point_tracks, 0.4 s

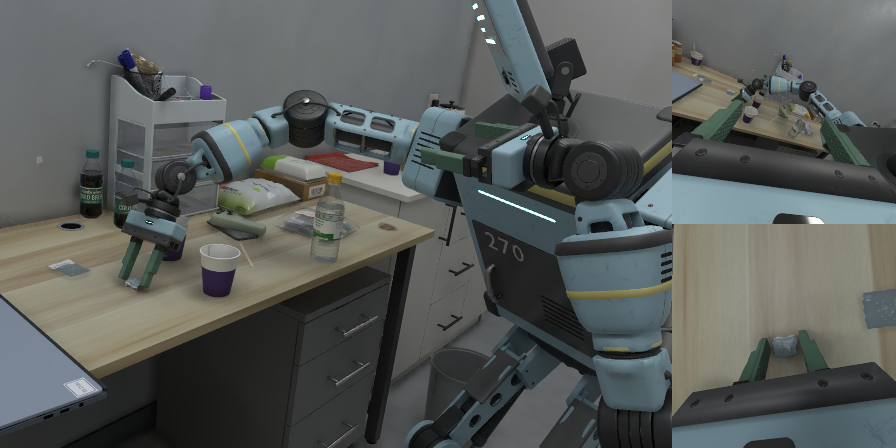R -387 102 1244, -33 93 -18, -90 -24 36, 41. L 168 -112 892, -68 -24 69, 72 -37 58, 110. Camera 547, 14 -94 -30
0: (157.8, 218.5, 1.266)
1: (146.9, 280.6, 1.233)
2: (122.0, 271.9, 1.255)
10: (534.2, 156.7, 0.809)
11: (484.4, 128.2, 0.930)
12: (426.4, 156.6, 0.855)

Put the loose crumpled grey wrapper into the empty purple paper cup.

0: (158.2, 219.0, 1.266)
1: (146.3, 280.7, 1.234)
2: (123.1, 272.6, 1.254)
10: (534.4, 156.6, 0.809)
11: (484.6, 128.1, 0.930)
12: (426.6, 156.4, 0.855)
